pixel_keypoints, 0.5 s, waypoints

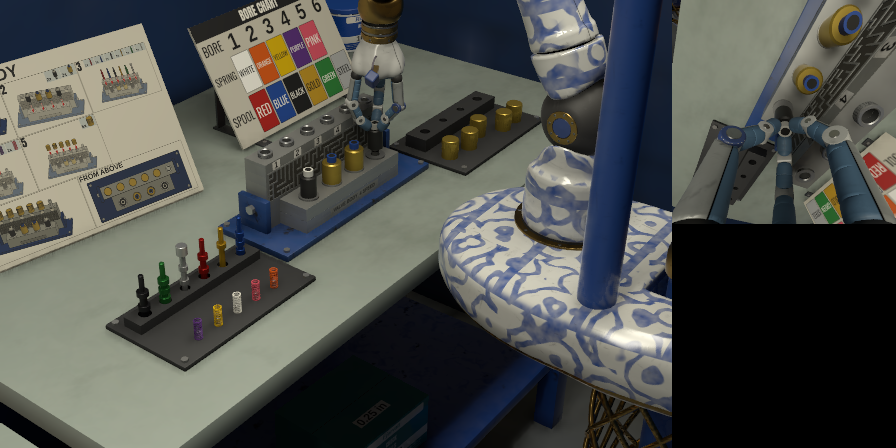R 67 -175 1864, -2 85 52, -78 -34 52, 11, tips 0 -12 147, 13 8 147, -11 7 146. Base. Camera 938, -1 -86 -52

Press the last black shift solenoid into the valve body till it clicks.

R541256503543356505533351502t500511495i485489490m514494492 B500499500
